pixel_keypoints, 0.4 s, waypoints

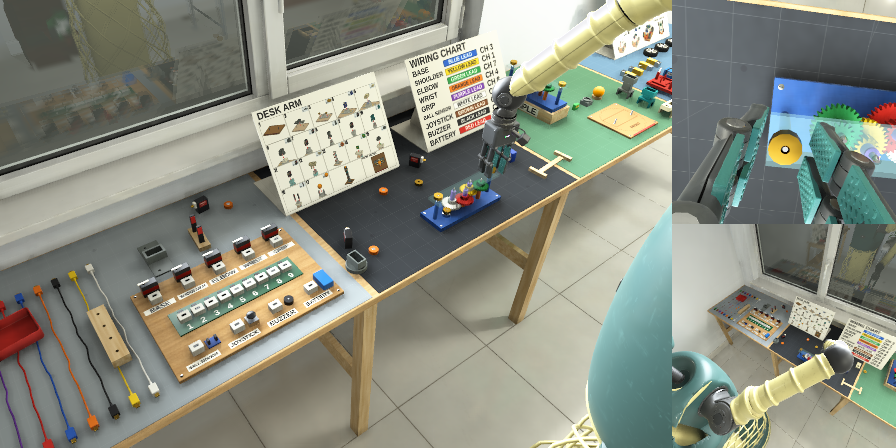R 447 -164 1564, 0 75 66, -90 29 -33, 36. Base. Camera 1017, 0 -75 -66

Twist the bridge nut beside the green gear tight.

R664352493668400497641413489
